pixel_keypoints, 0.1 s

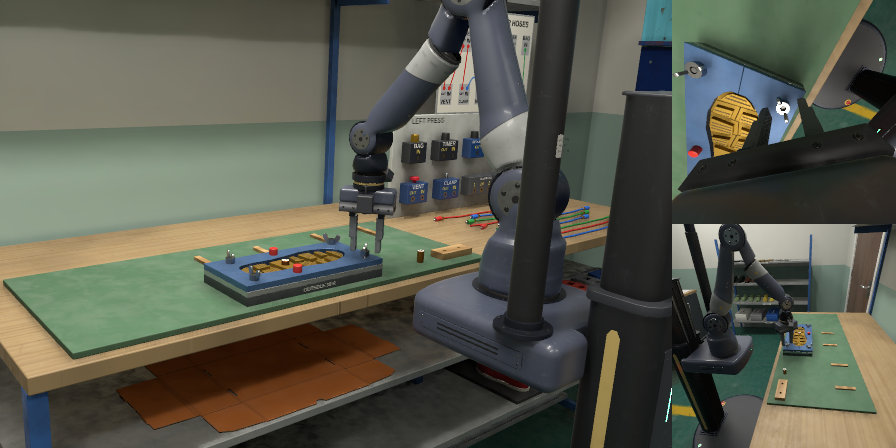R 62 44 1401, -4 97 25, 98 9 -19, 40. Base. Camera 457, 4 -97 -24

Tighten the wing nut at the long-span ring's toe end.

R534442506517524505546527507
